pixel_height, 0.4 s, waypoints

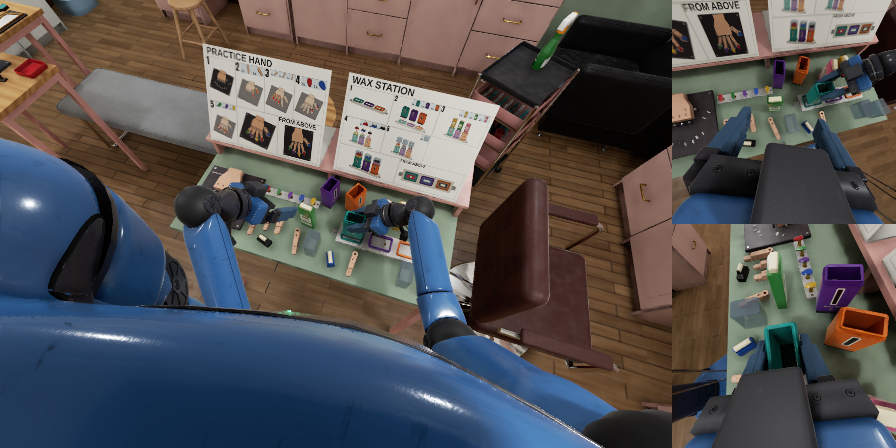R 56 783 407, -69 69 22, 31 0 95, 46. L -145 600 368, 43 74 51, 76 0 -65, 90. Base. Camera 902, 0 89 45, 100 0 0

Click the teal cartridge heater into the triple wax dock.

R352222107500500500491 L276200302500501500500 B500500500
